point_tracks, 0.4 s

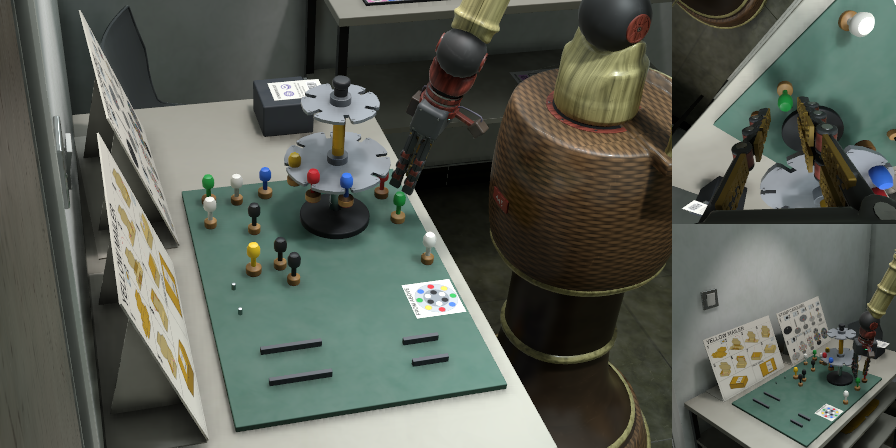R 134 -90 1853, -26 69 67, -46 52 -72, 34. Base. Camera 1146, 4 -80 -60
0: (429.5, 124.0, 1.773)
1: (414.0, 166.7, 1.873)
2: (402.0, 181.0, 1.834)
base: (0.000, 0.000, 0.000)

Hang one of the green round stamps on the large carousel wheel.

0: (424.2, 138.7, 1.792)
1: (409.2, 180.2, 1.891)
2: (397.2, 194.6, 1.853)
